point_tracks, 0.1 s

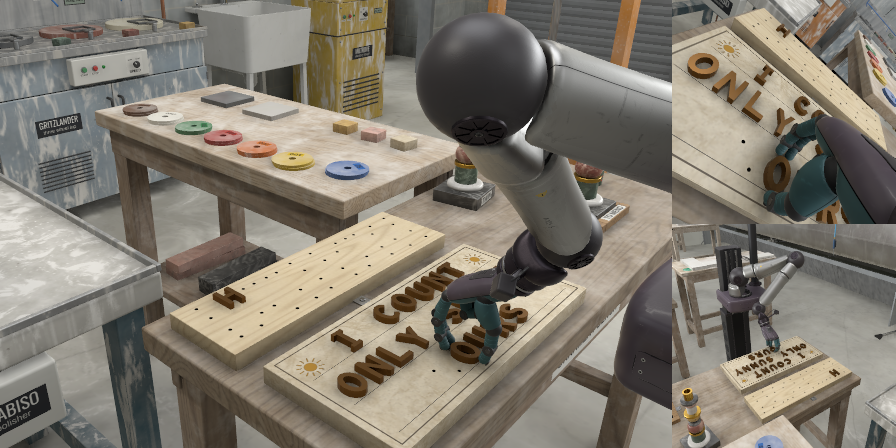R 183 174 935, -1 91 42, -75 -29 59, 45, tips 15 14 125, 24 74 126, 7 75 126, -10 43 56, -22 42 51. Base. Camera 601, 1 -90 -43
0: (471.5, 271.5, 0.884)
1: (483.3, 354.3, 0.916)
2: (443.9, 336.2, 0.955)
3: (0.015, 0.014, 0.125)
4: (0.024, 0.074, 0.126)
5: (0.007, 0.075, 0.126)
6: (-0.010, 0.043, 0.056)
7: (-0.022, 0.042, 0.051)
base: (0.000, 0.000, 0.000)

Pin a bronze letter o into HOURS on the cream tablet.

0: (472.2, 261.5, 0.878)
1: (488.3, 347.1, 0.906)
2: (440.6, 325.8, 0.952)
3: (0.015, 0.010, 0.125)
4: (0.024, 0.082, 0.126)
5: (0.007, 0.082, 0.126)
6: (-0.010, 0.040, 0.061)
7: (-0.022, 0.041, 0.054)
